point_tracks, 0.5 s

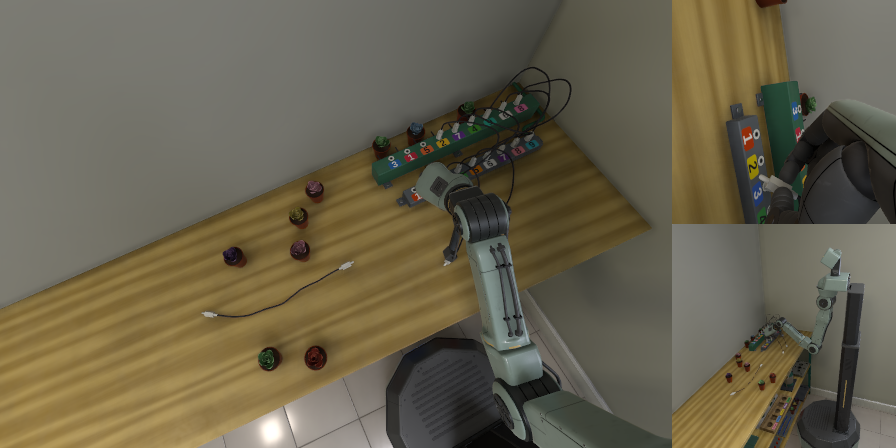R 268 -79 794, 54 -7 84, -71 -56 42, 0, tips 23 41 129, 25 66 131, 8 53 80, -13 50 71. Base. Camera 840, -11 -37 -92
0: (430.7, 189.4, 0.694)
1: (449.1, 192.4, 0.790)
2: (442.0, 188.1, 0.798)
3: (0.023, 0.041, 0.129)
4: (0.025, 0.066, 0.131)
5: (0.008, 0.053, 0.080)
6: (-0.013, 0.050, 0.071)
base: (0.000, 0.000, 0.000)

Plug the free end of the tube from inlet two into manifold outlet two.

0: (413.4, 187.0, 0.732)
1: (442.5, 175.0, 0.805)
2: (435.9, 170.5, 0.812)
3: (0.025, 0.061, 0.118)
4: (0.029, 0.047, 0.118)
5: (0.008, 0.053, 0.079)
6: (-0.013, 0.051, 0.070)
